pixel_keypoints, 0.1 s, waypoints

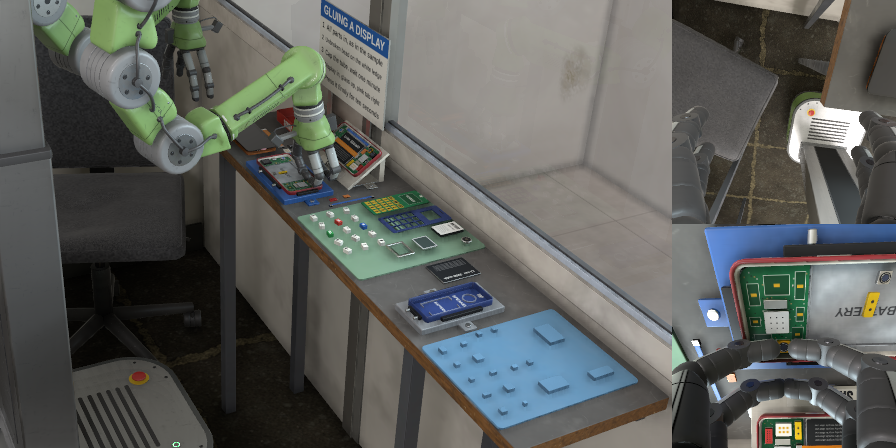R -35 -89 2065, 11 82 56, -47 -45 76, 5, tips 19 -10 131, 18 11 131, -18 6 129, -18 -6 129. L -340 -322 2319, -5 87 49, 57 43 -70, 126, tips 18 74 147, 18 -74 147, -18 -74 147, -18 74 147. Base. Camera 961, 5 -87 -49

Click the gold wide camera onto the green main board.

R475357500484436501480431499t500505498i500493496m500495497r500505497 L350214500367305500337273500 B500500500
